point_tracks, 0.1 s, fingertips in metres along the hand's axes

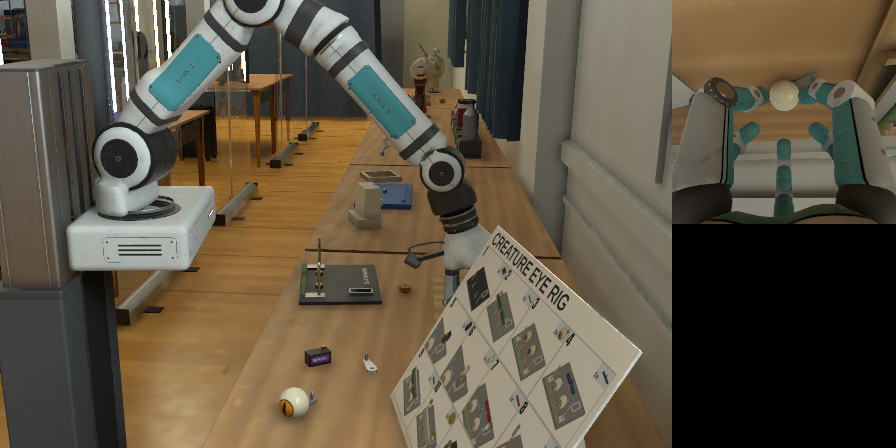R 258 144 1260, 34 93 17, 87 -38 32, 59, tips 0 -38 147, 36 -11 147, 22 31 146, -22 30 147, -36 -12 146. Base. Camera 551, 0 -96 -26
0: (467.0, 242.8, 1.239)
1: (469.6, 318.5, 1.247)
2: (507.7, 299.0, 1.273)
3 thumb: (0.000, -0.038, 0.147)
4 index: (0.036, -0.011, 0.147)
5 middle: (0.022, 0.031, 0.146)
6 ring: (-0.022, 0.030, 0.147)
7 little: (-0.036, -0.012, 0.146)
base: (0.000, 0.000, 0.000)

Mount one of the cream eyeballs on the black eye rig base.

0: (467.5, 243.3, 1.238)
1: (469.5, 319.1, 1.247)
2: (507.8, 299.6, 1.273)
4 index: (0.036, -0.012, 0.147)
5 middle: (0.022, 0.030, 0.147)
7 little: (-0.036, -0.012, 0.147)
